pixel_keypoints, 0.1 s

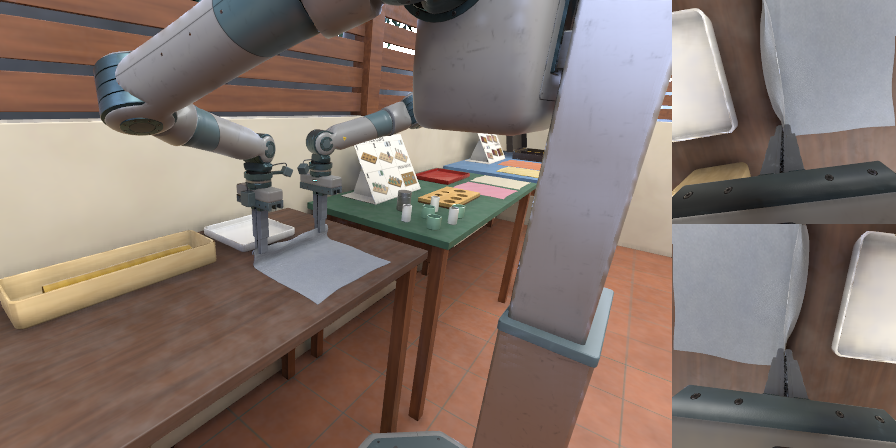R -50 12 1108, -3 95 32, -76 -23 61, 2. L -196 63 944, -3 95 32, 76 22 -61, 2. Base. Camera 430, 4 -94 -33

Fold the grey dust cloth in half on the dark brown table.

R495434461497494464493492459 L435453454439524458435522453 B500500500
